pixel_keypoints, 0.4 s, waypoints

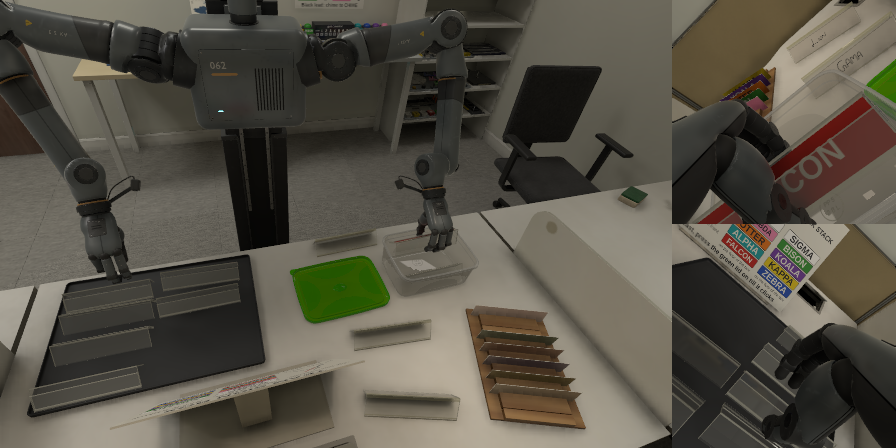R -502 100 851, -6 73 68, 36 65 -67, 40, tips 16 19 123, 26 75 125, 6 75 124, -13 40 66. L 262 60 1025, -5 77 63, -27 -62 74, 46, tips 17 6 123, 24 -56 122, 6 -56 122, -13 -54 118. Base. Camera 814, 7 -73 -68

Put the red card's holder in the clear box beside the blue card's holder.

R269507500288547503288578497t500500500i500500500m500500500r500500500 L594505544582543534590561546t499491501i500505498m500505498r500504498 B500500500
